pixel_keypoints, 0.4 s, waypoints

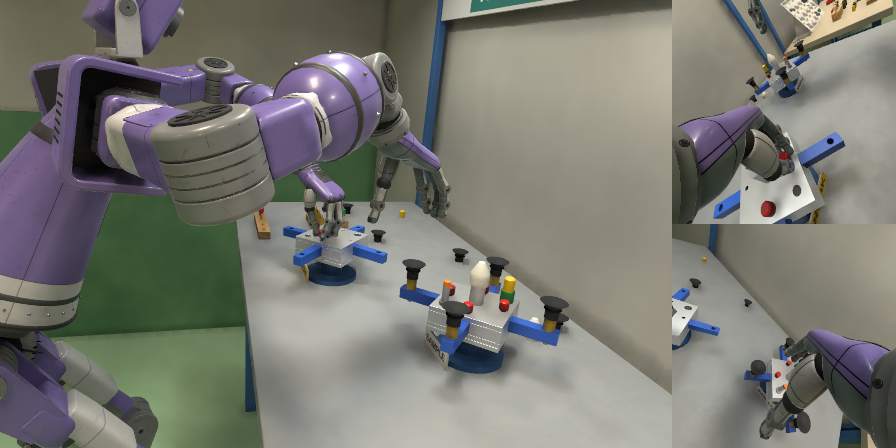R 107 -19 790, -6 95 31, 84 -12 53, 96, tips 15 -12 123, 21 106 124, 4 106 125, -13 107 122. L -32 17 1077, -5 96 28, -84 -19 50, 7, tips 15 -35 124, 23 -56 125, 5 -59 125, -10 -43 56. Base. Camera 468, 6 -95 -31

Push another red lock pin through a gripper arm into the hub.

R574367500t500500500r500500500 L487434503480513501489516504t502490497i499505498m501505498r500500500 B500500500
